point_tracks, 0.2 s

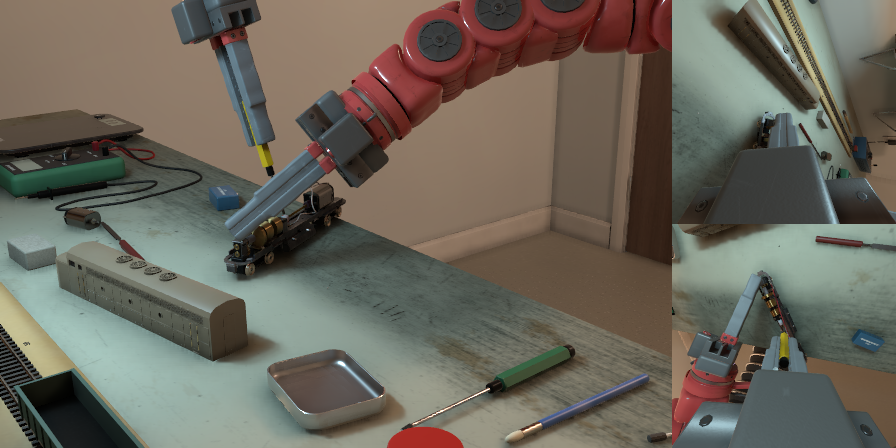R -75 -89 819, 29 94 18, -51 -1 86, 10. L -84 0 752, -76 65 -7, -64 -76 -14, 0. Camera 1140, -3 -95 -32
0: (218.3, 8.7, 0.797)
1: (264.0, 129.6, 0.806)
2: (250.8, 132.2, 0.832)
10: (342.9, 137.0, 0.760)
11: (233.2, 214.8, 0.751)
12: (247.9, 231.9, 0.754)

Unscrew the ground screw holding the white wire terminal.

0: (219.5, 16.9, 0.798)
1: (262.8, 137.9, 0.812)
2: (253.7, 139.5, 0.829)
10: (342.7, 138.2, 0.761)
11: (233.4, 216.5, 0.751)
12: (248.1, 233.5, 0.754)
